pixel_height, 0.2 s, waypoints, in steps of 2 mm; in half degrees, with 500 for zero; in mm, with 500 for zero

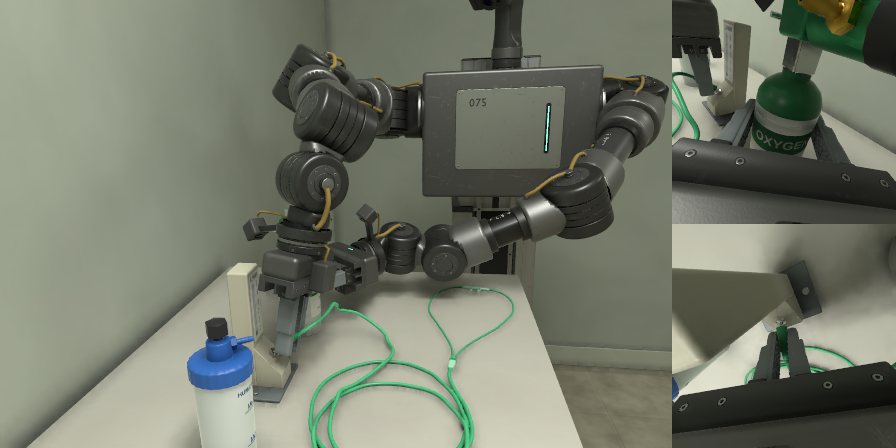R -75 319 605, -19 97 -15, 38 21 90, 11. L -75 296 763, -83 5 -56, -56 1 83, 63. Camera 1229, -1 26 97, 100 4 0

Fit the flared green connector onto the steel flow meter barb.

R283346452488514502490 L294281465500500500491
